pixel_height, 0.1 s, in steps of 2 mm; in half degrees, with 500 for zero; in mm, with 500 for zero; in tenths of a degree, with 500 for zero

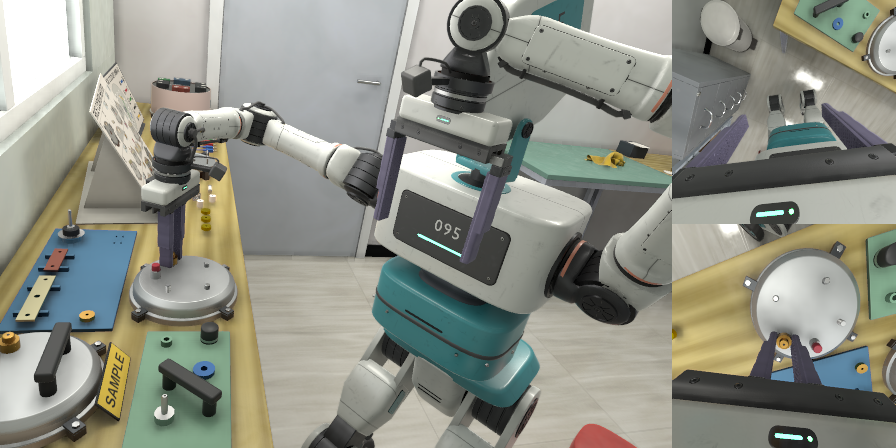R -246 504 829, 0 100 0, -22 0 -98, 24. L 160 257 578, 0 100 0, -74 0 67, 128. Base. Camera 1360, 7 42 91, 99 -16 0

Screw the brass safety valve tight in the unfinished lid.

R170255428500554500495 L422229551 B500500500
